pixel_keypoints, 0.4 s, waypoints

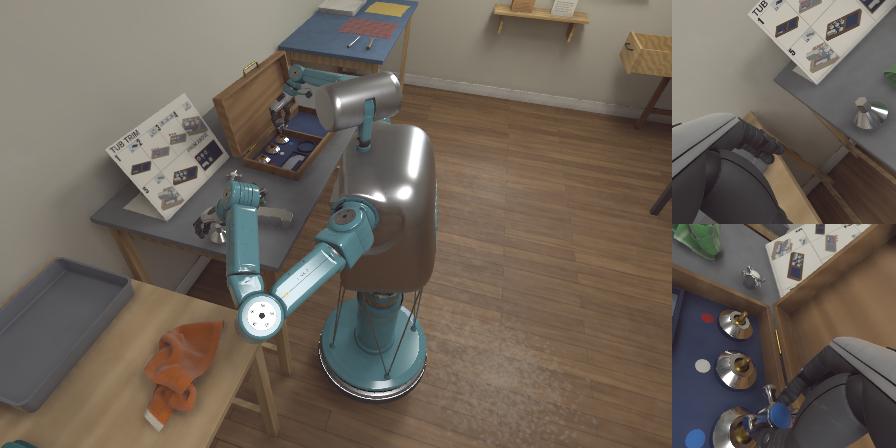R -237 -426 1755, -2 72 69, -87 33 -37, 11, tips 15 28 124, 15 64 125, 7 45 63. L -309 39 1109, -1 72 69, 92 28 -28, 96, tips 15 12 123, 21 -106 124, 4 -106 125. Base. Camera 1824, 1 -72 -69

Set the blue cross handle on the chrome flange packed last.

R442313502446352500442353503t501516496i502486495m500500500 L377471499404530500368511499 B500500500
